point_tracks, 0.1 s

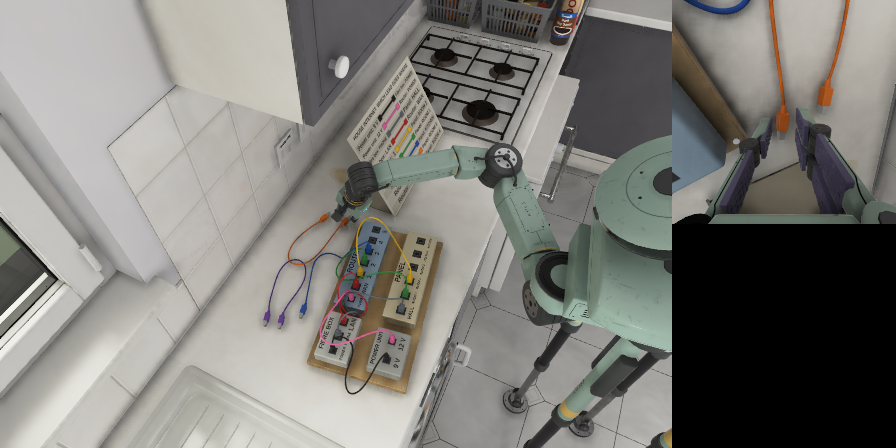R 30 -20 1486, -15 38 91, -75 -65 15, 27. Base. Camera 1197, -6 -61 -79
0: (352.6, 199.2, 1.377)
1: (351.2, 221.6, 1.483)
2: (339.2, 211.2, 1.490)
base: (0.000, 0.000, 0.000)

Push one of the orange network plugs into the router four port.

0: (346.6, 197.5, 1.364)
1: (349.8, 220.4, 1.469)
2: (337.5, 210.6, 1.479)
